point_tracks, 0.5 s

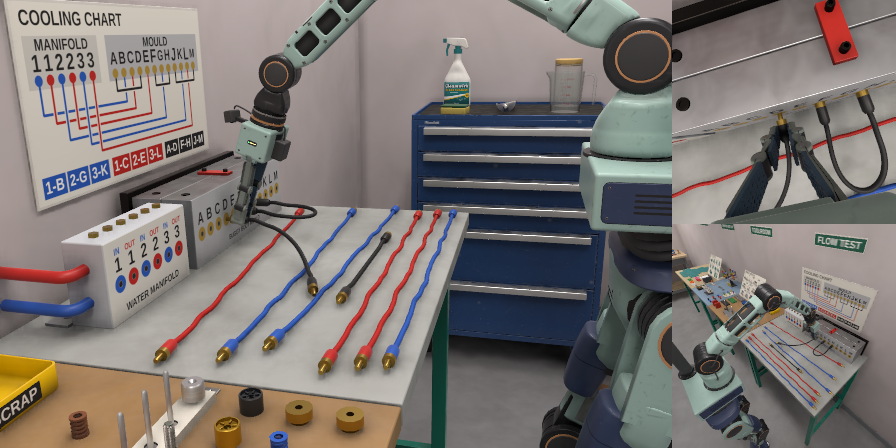R -181 -23 1267, -29 88 36, 29 -28 92, 16. Base. Camera 398, -3 -96 -28
0: (257.2, 154.0, 1.224)
1: (237.8, 213.5, 1.251)
2: (245.5, 208.6, 1.284)
base: (0.000, 0.000, 0.000)

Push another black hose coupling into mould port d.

0: (247.4, 152.3, 1.228)
1: (229.4, 210.2, 1.263)
2: (233.8, 207.5, 1.282)
